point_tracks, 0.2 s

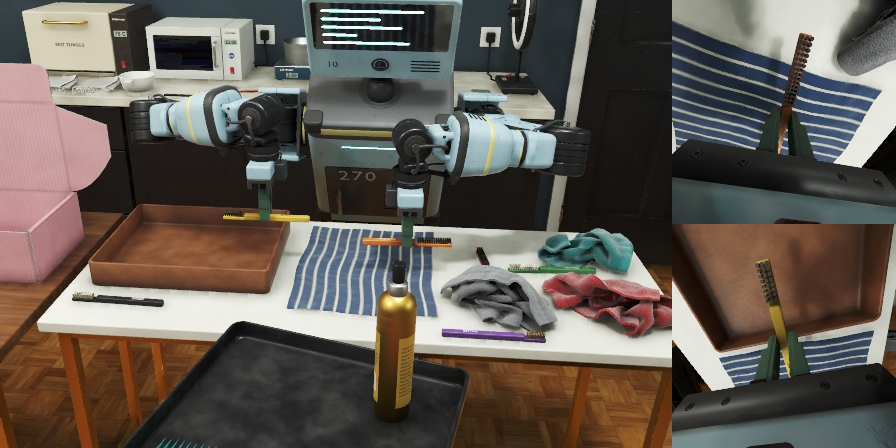R -144 -23 1363, 0 91 42, 9 -42 90, 12. L 142 31 1331, 0 90 43, -5 43 -90, 12. Base. Camera 1477, 1 -90 -43
0: (262.4, 156.7, 1.313)
1: (263.6, 215.1, 1.349)
2: (266.5, 208.8, 1.378)
10: (408.7, 183.2, 1.280)
11: (406.1, 242.1, 1.317)
12: (405.3, 235.0, 1.346)
base: (0.000, 0.000, 0.000)

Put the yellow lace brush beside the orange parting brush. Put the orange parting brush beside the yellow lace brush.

0: (262.4, 156.5, 1.313)
1: (263.7, 214.7, 1.350)
2: (266.4, 208.9, 1.376)
10: (387.8, 190.6, 1.285)
11: (385.6, 248.9, 1.322)
12: (385.7, 242.4, 1.348)
